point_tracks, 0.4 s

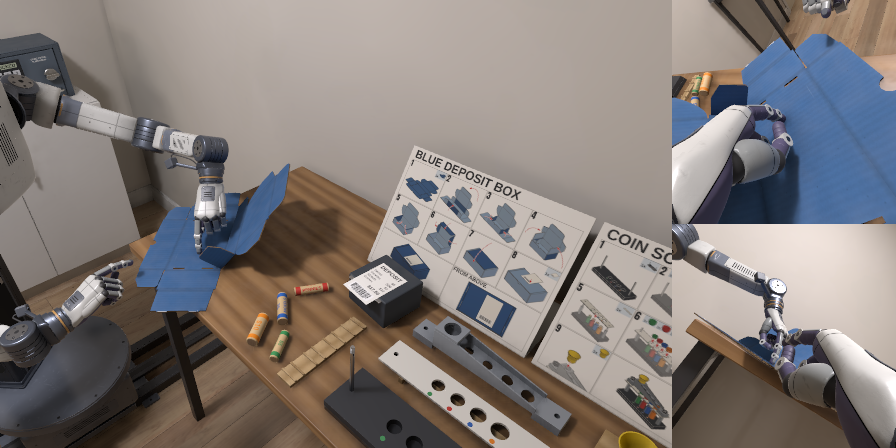R -495 154 1131, 57 6 82, 35 -92 -18, 0, tips 33 78 95, 29 110 122, 5 40 64, -10 38 59, -22 37 54. L -333 29 1269, 0 79 61, -3 -61 79, 0, tips 33 -78 94, 29 -111 121, 5 -40 64, -10 -38 59, -22 -38 55. Base. Camera 1553, 0 -81 -58
0: (71.9, 291.5, 1.033)
1: (122.7, 292.5, 1.133)
2: (125.0, 284.8, 1.130)
3: (0.033, 0.078, 0.095)
4: (0.029, 0.110, 0.122)
5: (0.005, 0.040, 0.064)
6: (-0.010, 0.038, 0.059)
7: (-0.022, 0.037, 0.054)
10: (200.8, 196.1, 1.197)
11: (209.1, 231.5, 1.277)
12: (207.7, 236.2, 1.261)
13: (0.033, -0.078, 0.094)
14: (0.029, -0.111, 0.121)
15: (0.005, -0.040, 0.064)
16: (-0.010, -0.038, 0.059)
17: (-0.022, -0.038, 0.055)
base: (0.000, 0.000, 0.000)

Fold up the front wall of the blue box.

0: (74.4, 297.9, 1.055)
1: (123.9, 298.3, 1.155)
2: (126.3, 290.8, 1.152)
3: (0.033, 0.078, 0.094)
5: (0.005, 0.040, 0.063)
6: (-0.009, 0.038, 0.059)
10: (200.8, 198.2, 1.197)
11: (209.3, 232.9, 1.280)
12: (208.0, 237.7, 1.264)
13: (0.032, -0.078, 0.094)
14: (0.028, -0.109, 0.121)
